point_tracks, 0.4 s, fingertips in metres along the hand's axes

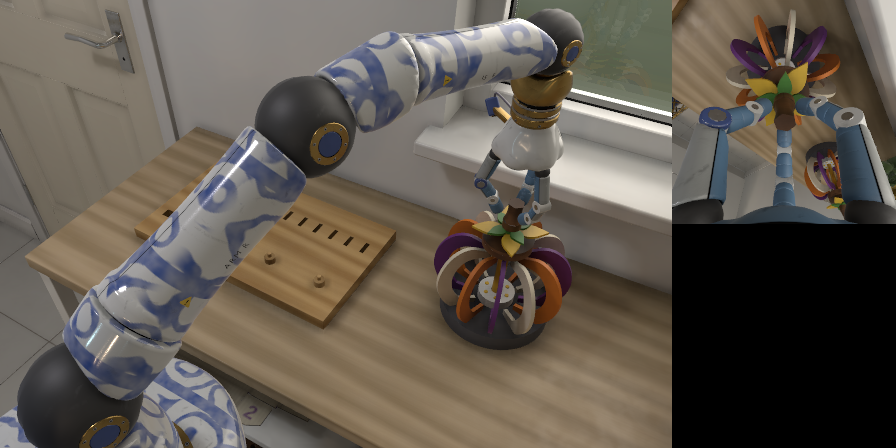R 257 -26 887, 4 73 68, 99 8 -14, 30, tips 0 -23 147, 20 11 147, -20 12 146. Base. Camera 816, -2 -73 -68
0: (528.7, 135.1, 0.805)
1: (496.3, 203.3, 0.890)
2: (532.3, 206.0, 0.883)
3 thumb: (0.000, -0.023, 0.147)
4 index: (0.020, 0.011, 0.147)
5 middle: (-0.020, 0.012, 0.146)
base: (0.000, 0.000, 0.000)

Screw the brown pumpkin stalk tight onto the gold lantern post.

0: (529.0, 135.5, 0.805)
1: (503.3, 213.2, 0.874)
2: (525.1, 197.0, 0.898)
3 thumb: (0.000, -0.023, 0.146)
